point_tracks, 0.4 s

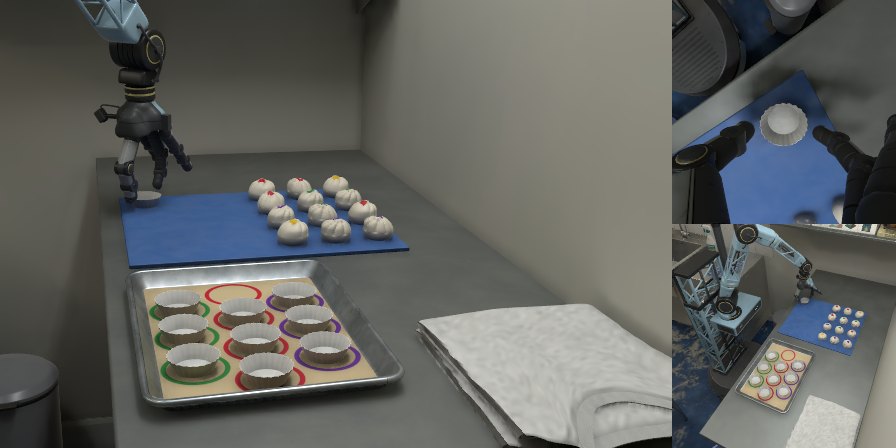R -392 -80 1788, -2 94 33, 34 -30 89, 76, tips 0 -51 176, 30 125 157, 0 49 178, -30 125 157. Base. Camera 523, 3 -95 -30
0: (140.8, 126.2, 1.749)
1: (130.8, 190.0, 1.745)
2: (155.9, 177.7, 1.831)
3: (0.000, -0.051, 0.176)
4: (0.030, 0.125, 0.157)
5: (0.000, 0.049, 0.178)
6: (-0.030, 0.125, 0.157)
base: (0.000, 0.000, 0.000)

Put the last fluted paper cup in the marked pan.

0: (140.8, 133.3, 1.754)
1: (131.5, 196.8, 1.751)
2: (155.7, 184.5, 1.835)
5: (0.000, 0.046, 0.178)
6: (-0.030, 0.124, 0.157)
